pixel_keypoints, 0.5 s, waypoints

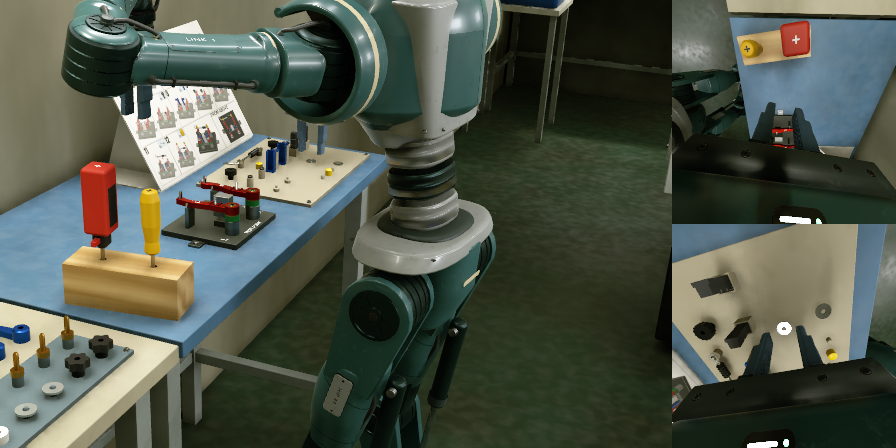R -55 -171 2198, -4 92 38, 93 18 -32, 34. L -311 -179 1538, -4 92 39, -83 -25 50, 25. Base. Camera 734, 4 -92 -39

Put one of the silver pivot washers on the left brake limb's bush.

R477306500 L288234454279349453305356457 B500500500
